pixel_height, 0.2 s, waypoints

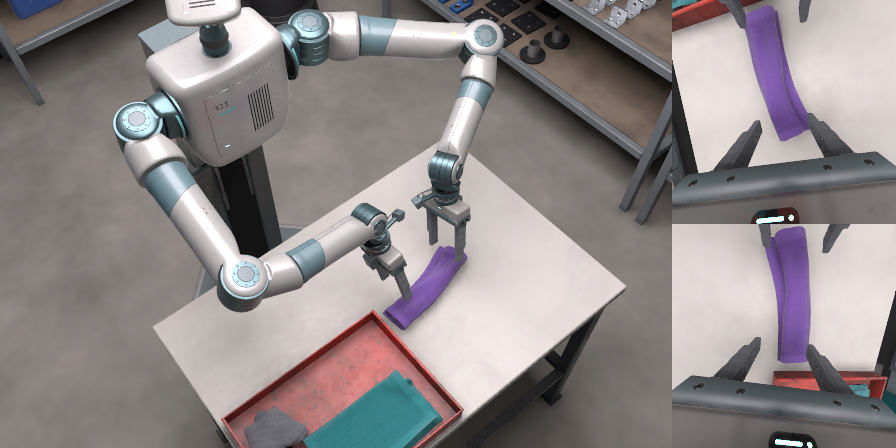R 61 1609 924, 25 96 -11, 58 -24 -78, 85. L 200 1610 1033, 5 96 -27, -63 24 74, 84. Base. Camera 1690, -5 82 57, 100 6 0

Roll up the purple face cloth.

R398286086519497513506 L448249085518503514505 B500500500
